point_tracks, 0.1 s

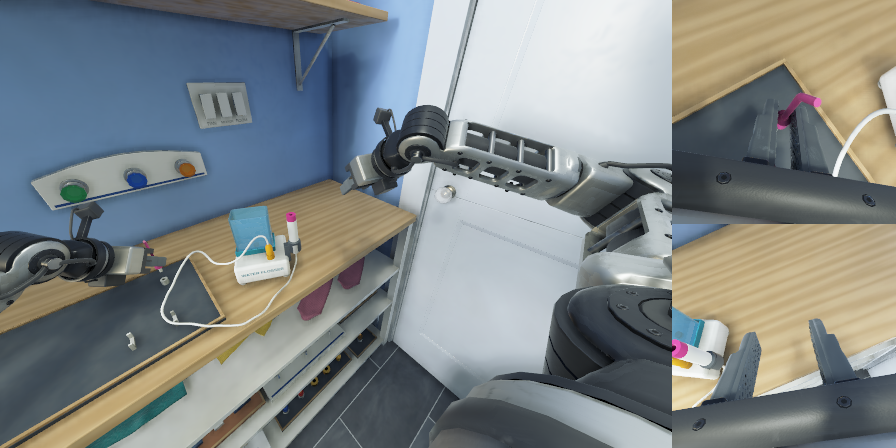R 43 -85 506, -38 19 91, 86 -28 42, 44. L -401 83 496, 2 19 98, 100 1 -2, 12. Camera 418, 0 -84 -55
0: (385.0, 162.1, 0.398)
1: (342.0, 188.3, 0.493)
2: (365.6, 182.5, 0.520)
10: (96.2, 258.7, 0.378)
11: (161.1, 260.6, 0.496)
12: (146.8, 260.4, 0.496)

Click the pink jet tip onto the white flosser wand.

0: (385.0, 162.1, 0.398)
1: (342.1, 188.4, 0.493)
2: (365.6, 182.5, 0.520)
10: (97.4, 240.0, 0.360)
11: (163.5, 247.2, 0.477)
12: (154.6, 246.7, 0.478)
